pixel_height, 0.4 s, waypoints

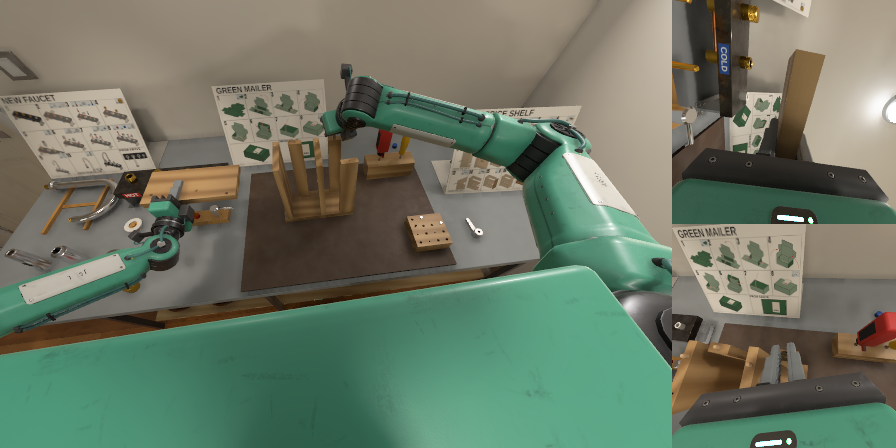R -3 412 573, -27 75 61, 92 0 40, 10. L -446 497 429, -14 1 99, 1 -100 1, 18. Base. Head -9 58. Camera 707, 0 85 52, 100 0 0

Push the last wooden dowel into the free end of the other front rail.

R333129295500500500511 L180186211500500500482 B500500500
